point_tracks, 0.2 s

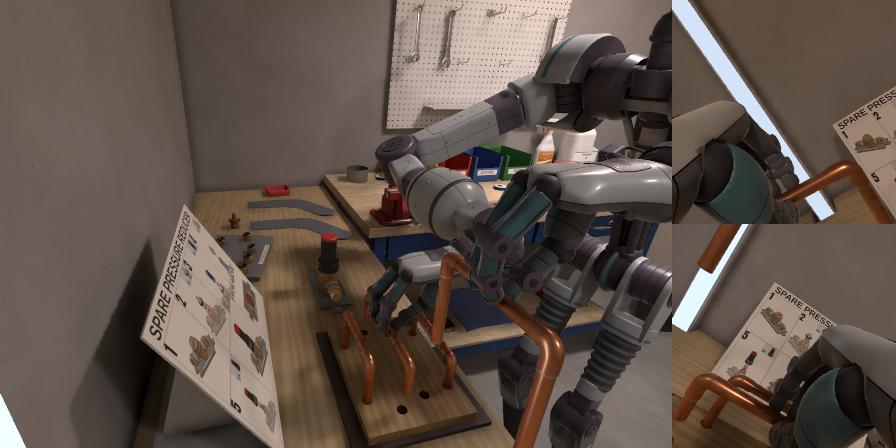R 96 172 643, -50 84 22, -83 -38 -41, 10, tips 21 44 152, 34 74 154, 9 74 154. L 159 58 355, -51 83 23, 82 38 42, 10, tips 21 -42 153, 33 -72 155, 8 -72 154. Base. Camera 1394, 3 -92 -40
0: (426.4, 265.1, 0.616)
1: (395.4, 322.3, 0.649)
2: (382.6, 317.7, 0.637)
3: (0.021, 0.044, 0.152)
4: (0.034, 0.074, 0.154)
5: (0.009, 0.074, 0.154)
10: (578.0, 177.1, 0.327)
11: (506.7, 287.1, 0.361)
12: (487.6, 277.6, 0.348)
13: (0.021, -0.042, 0.153)
14: (0.033, -0.072, 0.155)
15: (0.008, -0.072, 0.154)
base: (0.000, 0.000, 0.000)

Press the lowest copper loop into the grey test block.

0: (420.5, 244.2, 0.616)
1: (387.8, 301.7, 0.647)
2: (379.1, 298.5, 0.639)
3: (0.024, 0.062, 0.146)
4: (0.032, 0.065, 0.151)
5: (0.008, 0.065, 0.150)
10: (579.1, 175.4, 0.327)
11: (504.5, 284.1, 0.359)
12: (491.7, 277.6, 0.350)
13: (0.023, -0.063, 0.146)
14: (0.031, -0.060, 0.151)
15: (0.008, -0.064, 0.150)
